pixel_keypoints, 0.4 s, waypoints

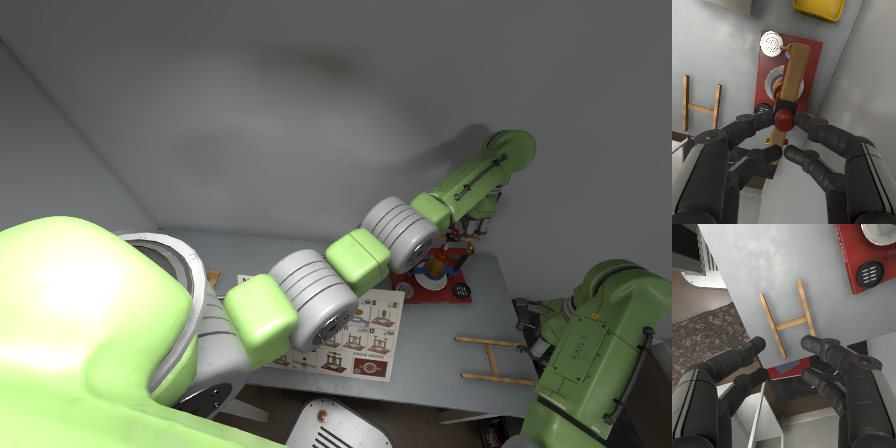R 437 261 584, 0 64 77, 39 -71 59, 34, tips 18 -25 147, 18 25 147, -18 26 147, -18 -25 147. L 342 15 712, 1 64 77, -16 -76 63, 19, tips 19 18 146, 18 -17 147, -18 -9 143, -18 8 143. Base. Head 28 50. Camera 856, 0 -64 -77

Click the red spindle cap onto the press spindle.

R728643501693687504691657497t500501500i500500500m500500500r500500500 L643455487621494493629513485t500502500i500497500m500490502r500510502 B500500500 E499500
